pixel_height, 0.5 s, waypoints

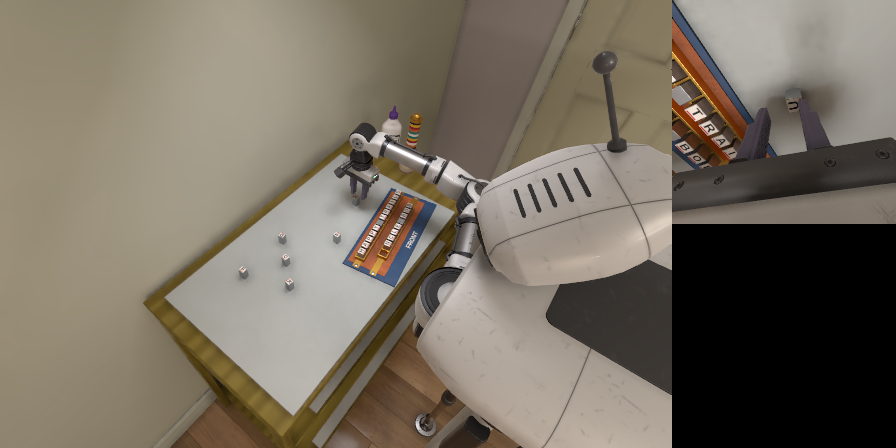R 85 889 893, 0 100 0, -77 0 64, 33. Base. Camera 967, 1 76 65, 100 -1 0

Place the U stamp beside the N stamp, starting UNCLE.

R356190071501500500500 B500500500
